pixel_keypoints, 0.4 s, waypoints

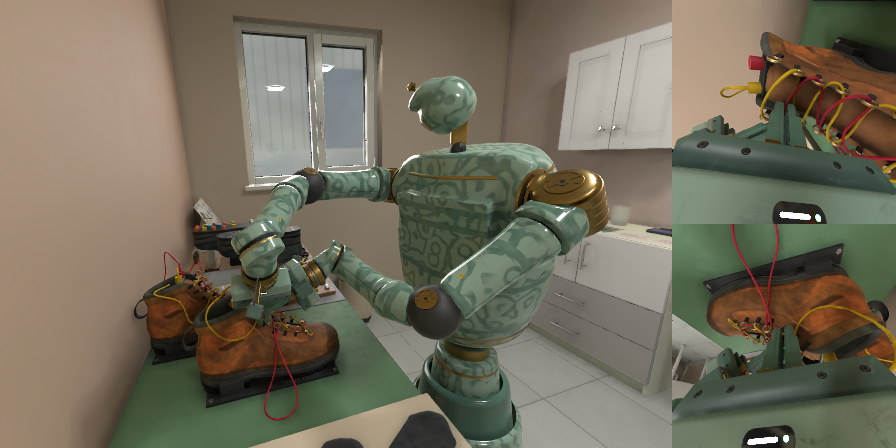R -158 202 665, -10 79 60, -95 11 -30, 4. L -165 194 697, -79 52 -31, 43 84 33, 4. Base. Camera 1280, -3 -97 -22

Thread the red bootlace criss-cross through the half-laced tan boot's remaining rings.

R424581500432635498423637501 L470580501432635504424615497 B500500500
